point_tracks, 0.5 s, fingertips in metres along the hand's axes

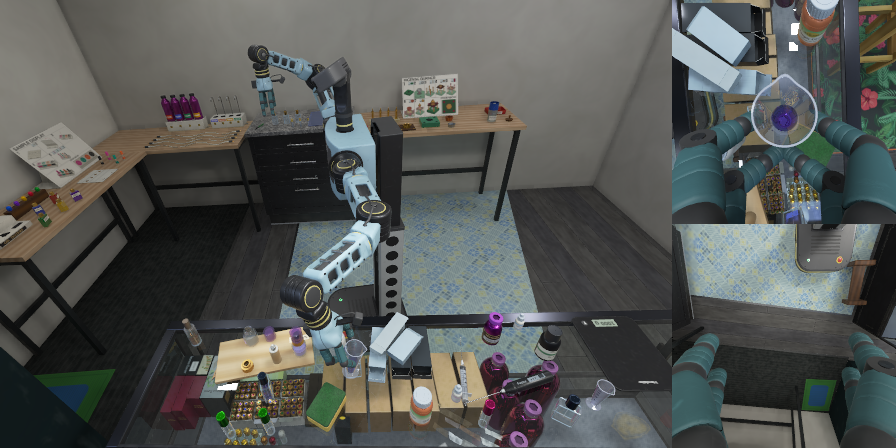R -296 -514 1505, 9 80 59, 9 58 -81, 112, tips 19 -66 131, 19 66 131, -19 66 131, -19 -66 131. L 22 307 798, 41 76 51, -10 59 -80, 33, tips 19 25 131, 19 -24 131, -19 -6 130, -19 5 130. Base. Camera 1786, -8 -80 -59
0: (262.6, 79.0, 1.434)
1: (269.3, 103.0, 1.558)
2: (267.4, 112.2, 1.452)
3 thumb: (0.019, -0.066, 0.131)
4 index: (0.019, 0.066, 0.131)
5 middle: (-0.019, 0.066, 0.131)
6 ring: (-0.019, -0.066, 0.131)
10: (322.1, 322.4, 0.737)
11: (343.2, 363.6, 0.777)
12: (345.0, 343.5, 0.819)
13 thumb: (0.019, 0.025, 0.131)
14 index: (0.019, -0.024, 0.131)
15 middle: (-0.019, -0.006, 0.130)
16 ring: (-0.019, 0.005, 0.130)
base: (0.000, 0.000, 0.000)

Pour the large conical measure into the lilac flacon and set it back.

0: (262.7, 79.0, 1.434)
1: (269.3, 103.0, 1.558)
2: (267.4, 112.1, 1.452)
10: (286.1, 295.5, 0.752)
11: (296.0, 335.3, 0.808)
12: (298.4, 322.1, 0.838)
13 thumb: (0.019, 0.013, 0.128)
14 index: (0.019, -0.004, 0.124)
15 middle: (-0.019, 0.010, 0.121)
16 ring: (-0.019, -0.012, 0.121)
